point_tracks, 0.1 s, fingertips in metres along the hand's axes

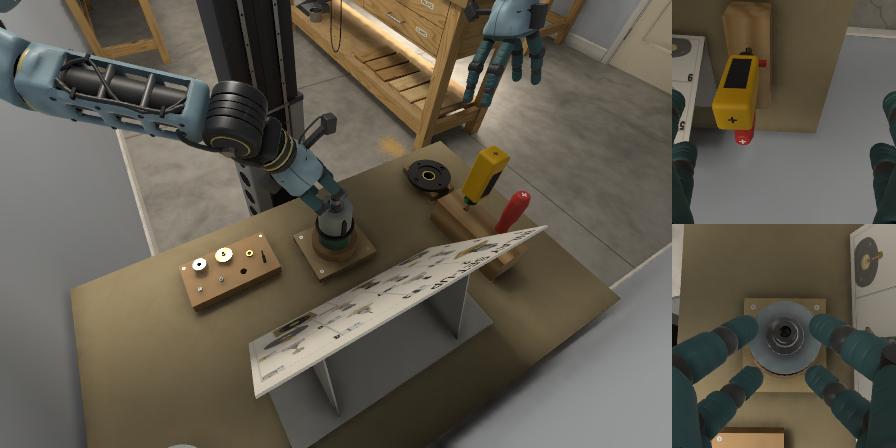R -17 -58 579, 46 29 84, 51 69 -51, 29, tips 18 -22 132, 19 23 131, -19 22 131, -19 -22 131. L 295 -244 591, 15 78 61, 83 -43 35, 112, tips 19 66 131, 19 -66 131, -19 -66 131, -19 66 131. Base. Camera 1442, 2 -60 -80
0: (285.0, 158.6, 0.477)
1: (318.6, 180.8, 0.591)
2: (332.6, 199.0, 0.566)
3 thumb: (0.018, -0.022, 0.132)
4 index: (0.019, 0.023, 0.131)
5 middle: (-0.019, 0.022, 0.131)
6 ring: (-0.019, -0.022, 0.131)
10: (514.0, 5.2, 0.518)
11: (525.6, 74.7, 0.614)
12: (476.3, 96.3, 0.568)
13 thumb: (0.019, 0.066, 0.131)
14 index: (0.019, -0.066, 0.131)
15 middle: (-0.019, -0.066, 0.131)
16 ring: (-0.019, 0.066, 0.131)
base: (0.000, 0.000, 0.000)

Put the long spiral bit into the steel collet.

0: (284.0, 153.7, 0.470)
1: (318.3, 177.1, 0.583)
2: (332.4, 195.2, 0.558)
3 thumb: (0.018, -0.023, 0.131)
4 index: (0.019, 0.023, 0.132)
5 middle: (-0.019, 0.021, 0.131)
6 ring: (-0.019, -0.021, 0.131)
10: (514.0, 5.2, 0.518)
11: (525.5, 74.7, 0.614)
12: (476.3, 96.2, 0.568)
